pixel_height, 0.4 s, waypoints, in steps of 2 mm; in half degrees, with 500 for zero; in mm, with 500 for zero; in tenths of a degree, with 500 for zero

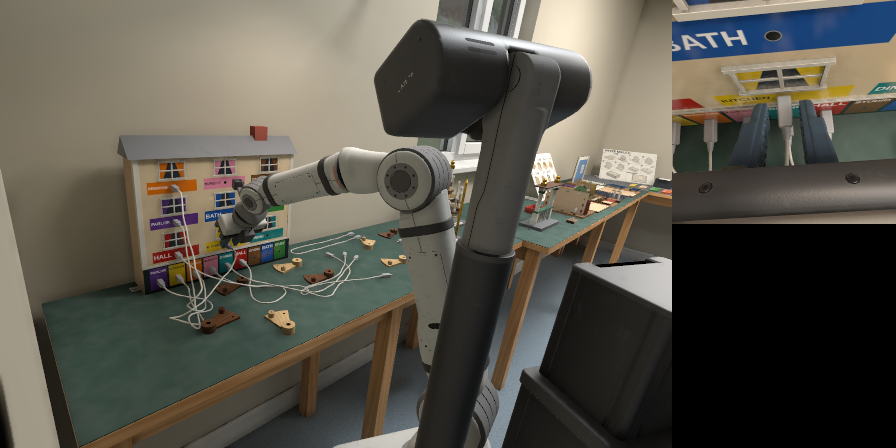R -251 380 901, -45 74 50, 74 0 67, 24. Base. Camera 1246, 3 32 95, 100 -9 0

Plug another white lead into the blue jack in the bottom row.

R245233450496518497500 B500500500
